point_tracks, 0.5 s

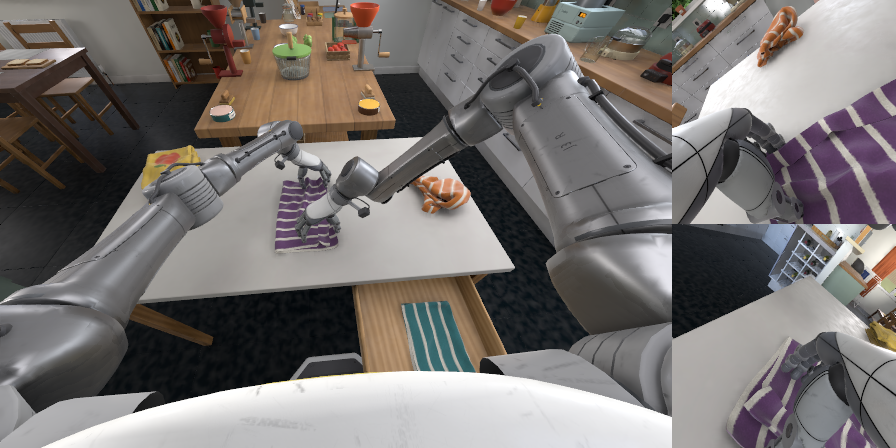R -48 32 705, -1 60 80, -98 17 -14, 90, tips 10 -2 134, 25 105 135, 6 104 135, -11 103 132. L -89 -148 854, -4 60 80, -97 15 -17, 64, tips 13 -19 136, 25 -97 137, 7 -102 135, -11 -103 131. Base. Camera 1414, 0 -60 -80
0: (317.8, 208.4, 0.609)
1: (337.0, 230.3, 0.712)
2: (302.4, 236.4, 0.697)
3: (0.010, -0.002, 0.134)
4: (0.025, 0.105, 0.135)
5: (0.006, 0.104, 0.135)
6: (-0.011, 0.103, 0.132)
10: (310.2, 157.9, 0.759)
11: (300.5, 185.5, 0.847)
12: (322.4, 182.8, 0.862)
13: (0.013, -0.019, 0.136)
14: (0.025, -0.097, 0.137)
15: (0.007, -0.102, 0.135)
16: (-0.011, -0.103, 0.131)
base: (0.000, 0.000, 0.000)

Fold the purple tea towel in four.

0: (312.3, 209.0, 0.606)
1: (330.3, 232.3, 0.706)
2: (298.7, 235.7, 0.696)
3: (0.010, 0.008, 0.134)
4: (0.025, 0.098, 0.136)
5: (0.006, 0.099, 0.135)
6: (-0.011, 0.101, 0.132)
10: (313.3, 158.1, 0.762)
11: (305.5, 185.2, 0.852)
12: (322.5, 183.3, 0.863)
13: (0.013, -0.024, 0.134)
14: (0.024, -0.083, 0.135)
15: (0.006, -0.087, 0.135)
16: (-0.011, -0.087, 0.131)
